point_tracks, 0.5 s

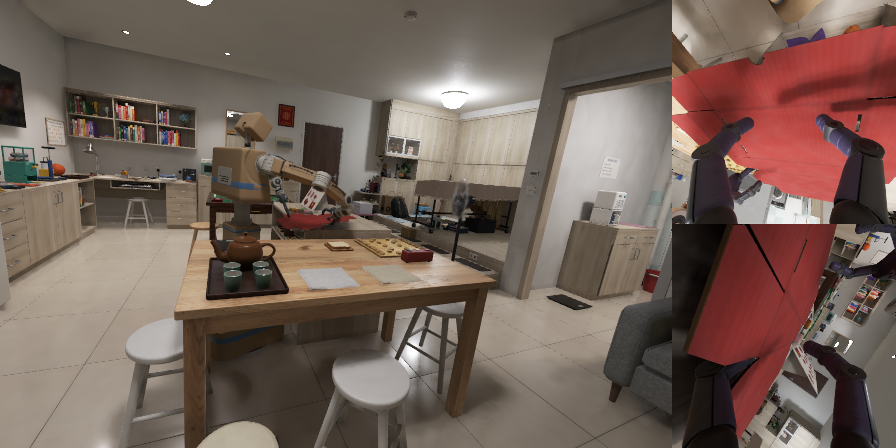R -70 -40 1876, -60 20 78, -45 -89 -11, 46, tips 0 -31 146, 0 31 147. L -324 -60 1913, 35 94 3, -16 3 99, 73, tips 0 46 146, 0 -44 147. Base. Camera 386, 9 -98 -19
0: (335.2, 212.9, 1.783)
1: (326.7, 221.4, 1.880)
2: (322.3, 212.7, 1.873)
3: (0.000, -0.031, 0.146)
4: (0.000, 0.031, 0.147)
10: (281.4, 197.7, 1.910)
11: (287.7, 214.6, 1.959)
12: (287.6, 213.8, 1.867)
13: (0.000, 0.046, 0.146)
14: (0.000, -0.044, 0.147)
base: (0.000, 0.000, 0.000)

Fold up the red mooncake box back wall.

0: (334.7, 213.0, 1.781)
1: (326.4, 220.9, 1.880)
2: (322.4, 213.3, 1.873)
3: (0.000, -0.027, 0.145)
4: (0.000, 0.024, 0.145)
10: (284.4, 199.9, 1.914)
11: (295.6, 213.2, 1.979)
12: (294.9, 214.6, 1.888)
13: (0.000, 0.045, 0.146)
